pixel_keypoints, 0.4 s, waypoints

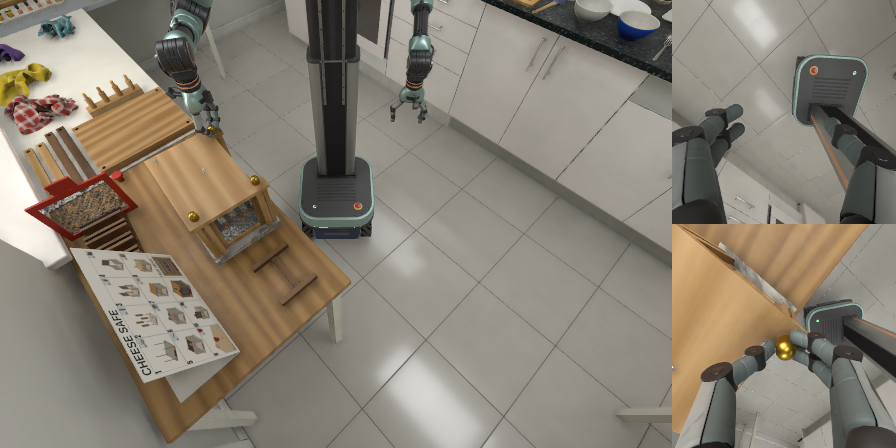R -379 -288 986, 2 50 86, 15 -86 49, 16, tips 0 -17 145, 12 15 147, -12 17 147. L 280 -419 1294, 2 51 86, -100 1 1, 90, tips 0 54 145, 12 -53 147, -12 -53 147. Base. Camera 1734, -2 -51 -86

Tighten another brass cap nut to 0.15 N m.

R358306500370358506376354493t500512494i500489496m500488496 L575303500554341500585341500t500500501i500500500m500500500 B500500500
